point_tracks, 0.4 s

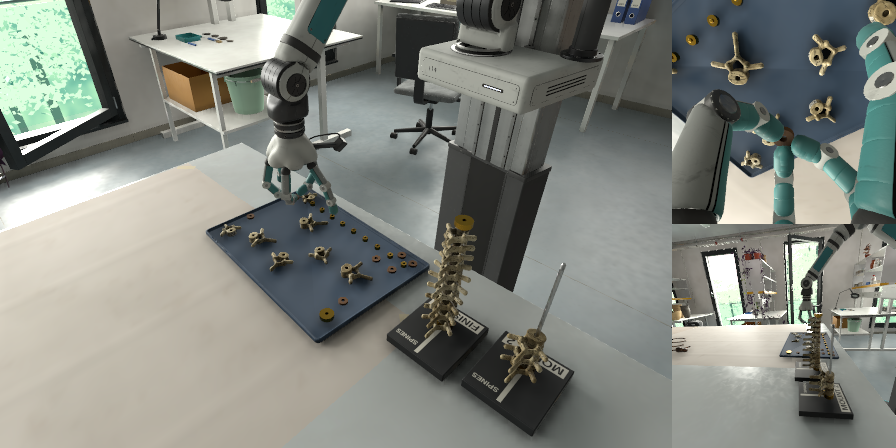R -87 -57 927, 1 81 59, -73 41 -54, 13, tips 0 -14 132, 89 -29 145, 9 11 132, -9 12 132, -90 -29 145. Base. Camera 626, -2 -81 -59
0: (290.1, 145.4, 0.856)
1: (300.3, 193.7, 0.936)
2: (288.2, 199.5, 0.918)
3: (0.000, -0.014, 0.132)
4: (0.089, -0.029, 0.145)
5: (0.009, 0.011, 0.132)
6: (-0.009, 0.012, 0.132)
7: (-0.090, -0.029, 0.145)
base: (0.000, 0.000, 0.000)

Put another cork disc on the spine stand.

0: (323.5, 139.2, 0.780)
1: (329.1, 193.5, 0.856)
2: (321.7, 197.4, 0.845)
3: (0.000, -0.011, 0.129)
4: (0.090, -0.029, 0.144)
5: (0.007, 0.008, 0.130)
6: (-0.006, 0.009, 0.130)
